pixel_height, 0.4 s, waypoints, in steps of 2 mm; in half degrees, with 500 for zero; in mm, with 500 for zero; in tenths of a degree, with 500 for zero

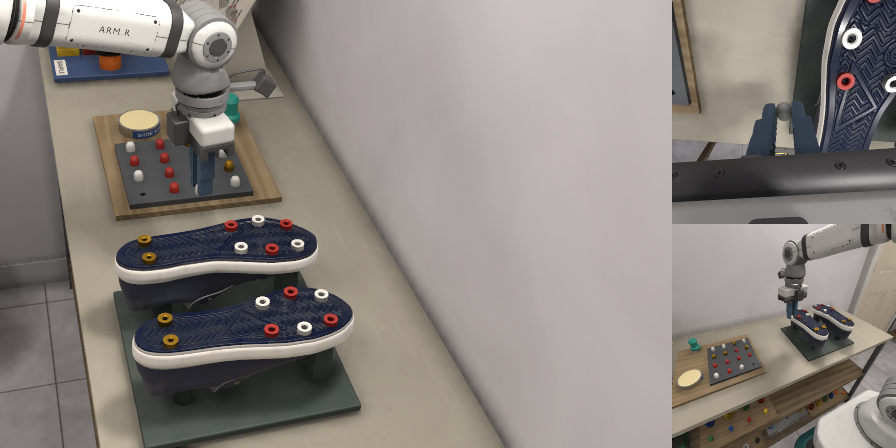R -120 707 1016, 0 100 0, 49 0 -87, 14. Base. Camera 1663, 6 60 80, 100 -10 0

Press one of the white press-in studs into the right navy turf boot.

R234208485500500499486
